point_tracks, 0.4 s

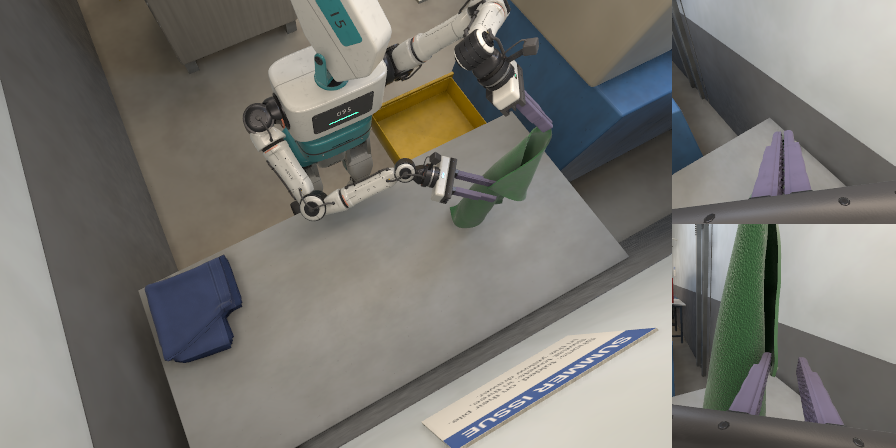R 453 -96 1086, 97 24 -4, -24 92 -32, 36. L 486 -233 868, 78 48 39, -22 80 -55, 3. Base. Camera 2154, -2 -33 -94
0: (450.2, 180.4, 1.091)
1: (491.7, 181.7, 1.095)
2: (489.6, 198.8, 1.077)
10: (512.9, 91.0, 0.821)
11: (544.1, 126.2, 0.862)
12: (543.2, 119.8, 0.875)
base: (0.000, 0.000, 0.000)

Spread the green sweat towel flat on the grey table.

10: (512.8, 90.8, 0.821)
11: (544.1, 125.6, 0.862)
12: (543.3, 120.0, 0.874)
